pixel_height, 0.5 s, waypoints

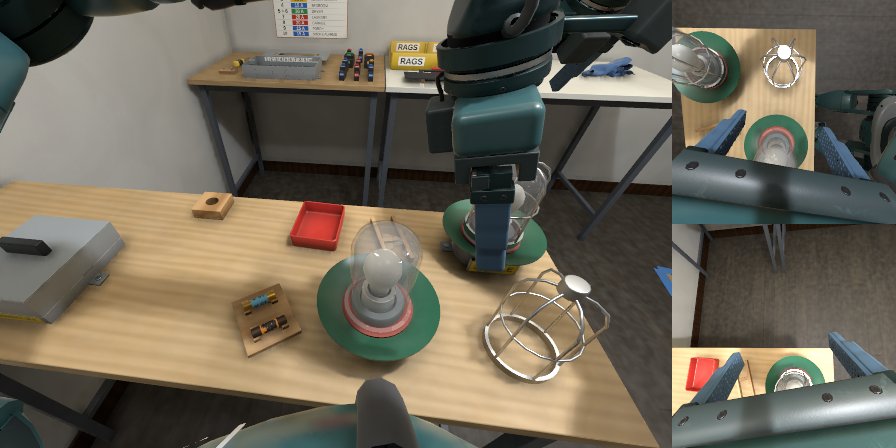R 279 131 464, -3 85 52, 100 -2 9, 110. L 143 175 204, 28 96 -7, -34 3 -94, 94. Base. Head 7 42. Camera 405, 0 67 74, 100 0 0

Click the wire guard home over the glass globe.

R520082274 L568241209490477475486
